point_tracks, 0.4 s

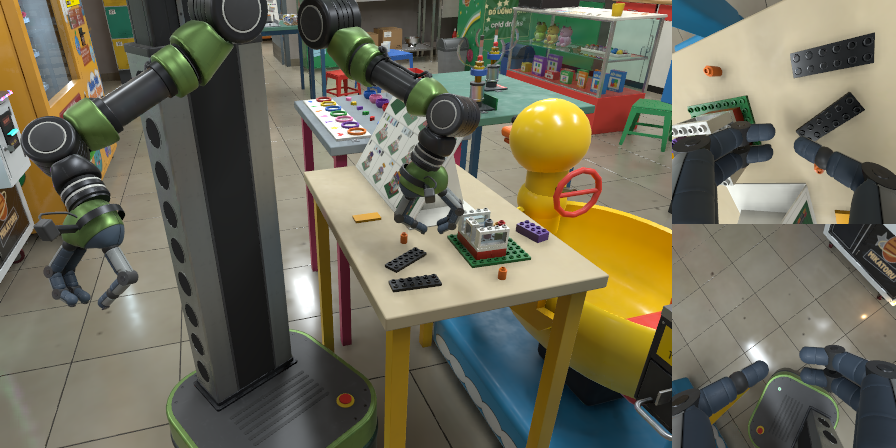R -352 119 711, -6 100 5, -95 -7 30, 30, tips 0 -24 130, 12 23 131, -12 23 131. L 192 15 980, 24 86 44, -96 17 20, 18, tips 0 18 129, 12 -17 130, -12 -17 130. Base. Camera 542, -3 -89 -46
0: (92.9, 222.3, 0.704)
1: (104.0, 307.6, 0.703)
2: (76.2, 303.3, 0.718)
3: (0.000, -0.024, 0.130)
4: (0.012, 0.023, 0.131)
5: (-0.012, 0.023, 0.131)
10: (421.9, 175.9, 0.927)
11: (422.4, 232.3, 0.984)
12: (441.7, 229.0, 0.976)
13: (0.000, 0.018, 0.129)
14: (0.012, -0.017, 0.130)
15: (-0.012, -0.017, 0.130)
base: (0.000, 0.000, 0.000)

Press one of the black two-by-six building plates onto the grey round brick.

0: (93.0, 222.5, 0.704)
1: (104.3, 307.9, 0.703)
2: (76.3, 303.5, 0.718)
10: (408.8, 186.9, 0.938)
11: (400.1, 238.9, 1.005)
12: (415.4, 244.8, 0.981)
14: (0.012, -0.017, 0.131)
